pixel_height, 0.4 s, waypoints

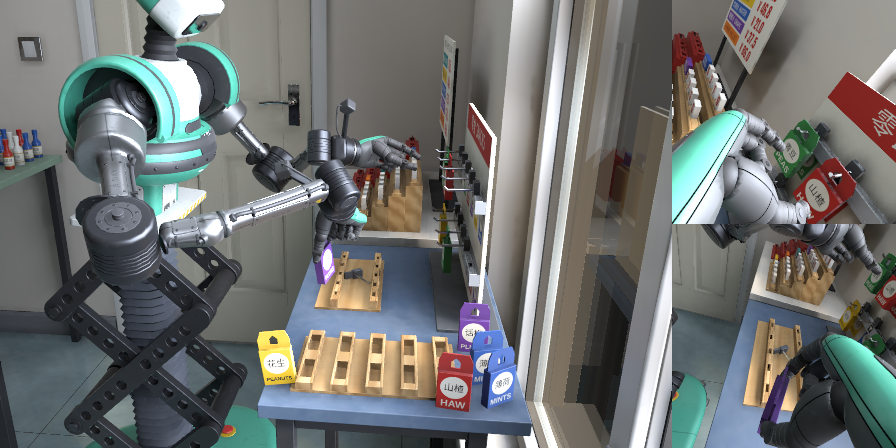R -21 430 1082, -25 94 24, 37 -13 92, 31, tips 15 14 125, 15 75 126, 7 44 65, -10 41 58, -21 41 52. L 173 326 1346, 92 34 -18, -23 9 -97, 39, tips 15 -9 124, 15 -84 125, 6 -44 74, -10 -40 66, -22 -39 59. Base. Camera 583, 0 33 94, 100 0 0

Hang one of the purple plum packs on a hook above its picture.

R357198244517521477485t501516498i501485498m500501498r499502498l500501498 L384171255511528471501t500500500i500500500m500500500r500500500l500500500 B500500500
